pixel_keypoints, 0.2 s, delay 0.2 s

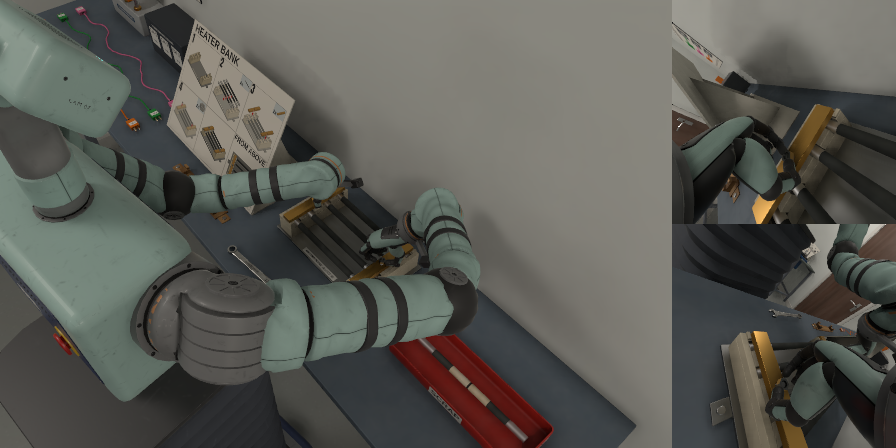R 94 81 1166, 1 64 77, -96 -22 20, 8, tips 15 24 90, 15 54 92, 6 37 61. L -53 -53 1280, 1 64 77, 39 71 -59, 2, tips 16 -29 90, 16 -49 91, 5 -38 52. Base. Camera 1011, -1 -64 -77

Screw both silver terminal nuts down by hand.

R548502501549558501539554500t500500499i501495500m500500501 L475407500478467501475460498t502492497i501508496m500500500 B500500500
